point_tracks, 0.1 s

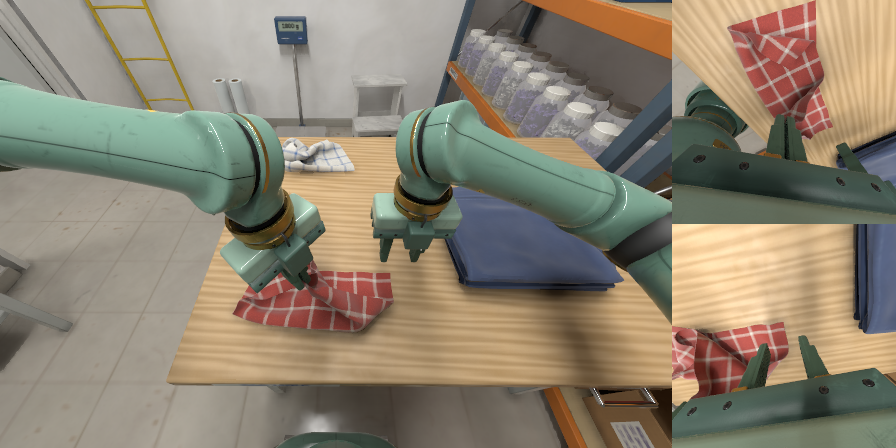R 107 51 424, -1 64 77, 100 0 1, 41. L -54 80 369, 18 64 75, 68 -63 37, 2. Base. Head 0 50. Camera 1250, 0 -64 -77
0: (416.4, 203.1, 0.332)
1: (380.4, 252.8, 0.424)
2: (416.0, 252.9, 0.424)
10: (268.1, 226.4, 0.279)
11: (304.2, 272.0, 0.373)
12: (293.1, 282.7, 0.365)
base: (0.000, 0.000, 0.000)
head: (0.001, 0.872)

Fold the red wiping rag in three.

0: (414.0, 205.9, 0.338)
1: (378.9, 254.4, 0.429)
2: (414.1, 254.5, 0.430)
10: (268.0, 226.3, 0.279)
11: (304.2, 272.0, 0.373)
12: (293.2, 282.7, 0.365)
